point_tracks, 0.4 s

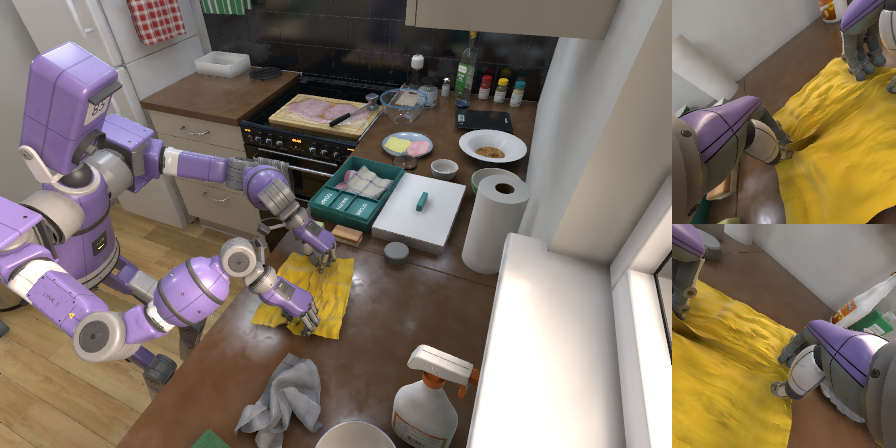R -84 221 874, 5 75 66, 94 18 -27, 32, tips 15 22 124, 21 69 125, 4 70 125, -13 68 122. L -40 112 994, 6 75 65, -93 -20 31, 0, tips 13 -39 124, 22 -50 126, 2 -50 125, -12 -47 121. Base. Camera 754, -5 -75 -66
0: (292.1, 285.7, 0.795)
1: (288.2, 316.2, 0.881)
2: (309.1, 321.9, 0.867)
3: (0.015, 0.022, 0.124)
4: (0.021, 0.069, 0.125)
5: (0.004, 0.070, 0.125)
6: (-0.013, 0.068, 0.122)
10: (315.5, 232.0, 0.916)
11: (316.1, 264.9, 0.998)
12: (323.1, 266.7, 0.991)
13: (0.013, -0.039, 0.124)
14: (0.022, -0.050, 0.126)
15: (0.002, -0.050, 0.125)
16: (-0.012, -0.047, 0.121)
base: (0.000, 0.000, 0.000)

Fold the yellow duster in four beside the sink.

0: (292.7, 286.6, 0.797)
1: (291.1, 317.6, 0.881)
2: (307.3, 322.1, 0.870)
3: (0.015, 0.028, 0.124)
4: (0.021, 0.061, 0.125)
5: (0.004, 0.064, 0.125)
6: (-0.013, 0.059, 0.122)
10: (315.8, 232.6, 0.918)
11: (316.3, 265.4, 0.999)
12: (323.3, 267.2, 0.993)
13: (0.020, -0.079, 0.102)
14: (0.018, -0.026, 0.114)
15: (0.005, -0.037, 0.118)
16: (-0.012, -0.048, 0.121)
